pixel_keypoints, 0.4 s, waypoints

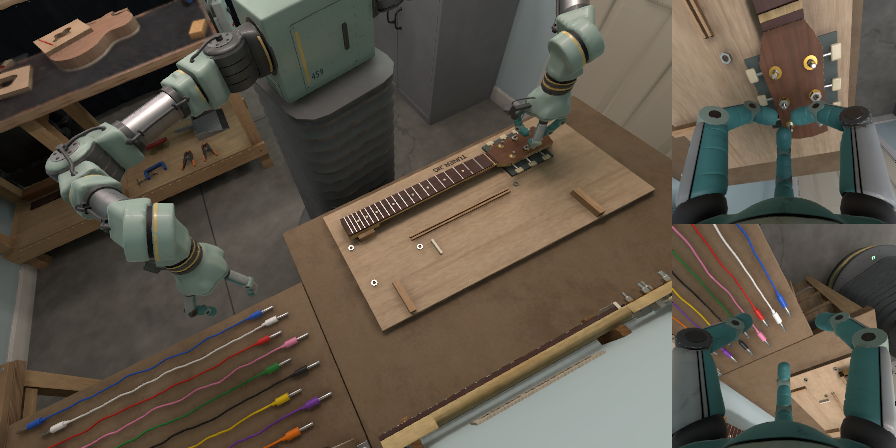R -217 133 642, 17 52 84, 57 -74 35, 80, tips 0 -48 147, 42 24 147, -42 24 147. L 497 -218 814, 16 52 84, -62 -61 49, 18, tips 0 17 132, 14 -8 132, -14 -8 132. Base. Camera 739, -16 -52 -84

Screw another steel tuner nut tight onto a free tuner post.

R360562500375627502407570499t500500500i500500500m500500500 L713311496685364499701377494t500500500i500500500m501501500 B500500500
